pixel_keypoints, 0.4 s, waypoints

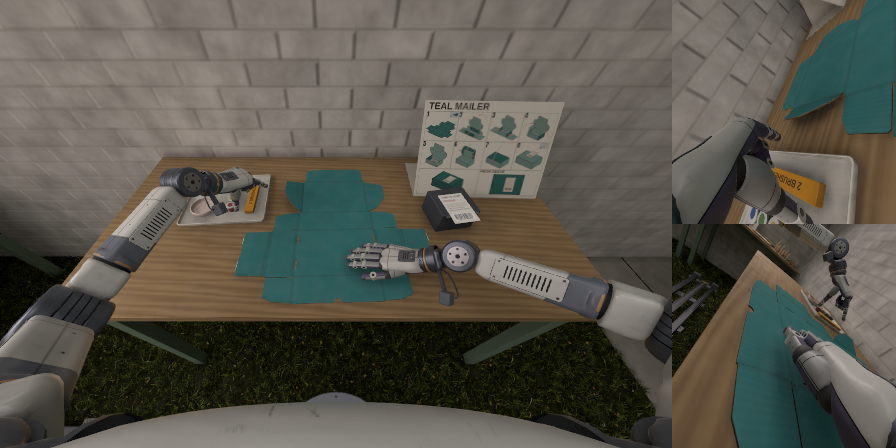R 124 149 668, -27 56 79, -92 -38 -4, 30, tips 55 104 74, 27 144 96, 5 153 102, -18 145 98, -40 123 86. L -271 -88 767, 2 36 93, -70 67 -24, 71, tips 15 12 123, 16 -106 124, 6 -44 74, -10 -40 66, -22 -39 60. Base. Head 0 50. Camera 1366, 0 -64 -77

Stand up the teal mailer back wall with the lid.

R564550500550582500536575501t500500500i500500501r500499501l500500500 L400427500406467504423448496t554448490i505478488m498472540r499490530l499497515 B500500500
